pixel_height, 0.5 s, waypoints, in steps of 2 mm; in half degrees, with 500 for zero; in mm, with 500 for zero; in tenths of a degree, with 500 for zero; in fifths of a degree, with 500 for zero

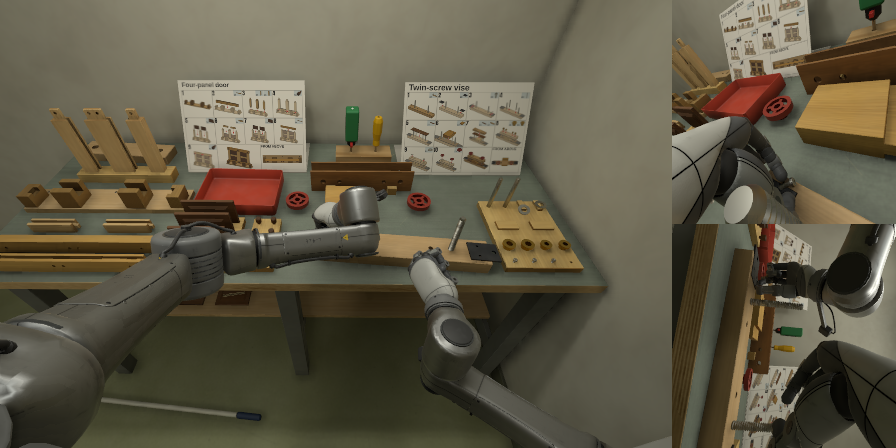R 232 587 434, 61 45 66, -61 -27 75, 9, tips 17 33 123, 18 69 124, 6 47 80, -11 43 71. L -2 666 608, 10 99 11, 74 0 -67, 6, tips 17 -35 122, 19 -67 124, 7 -47 81, -11 -43 71. Base. Head 11 46. Camera 1510, 0 72 69, 100 0 0

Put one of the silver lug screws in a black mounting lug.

R440266462500500500499t500500500i500500500m500500500r500500500 L334232422500500500494t502493500i500504499m500499500r500501500 B500500500
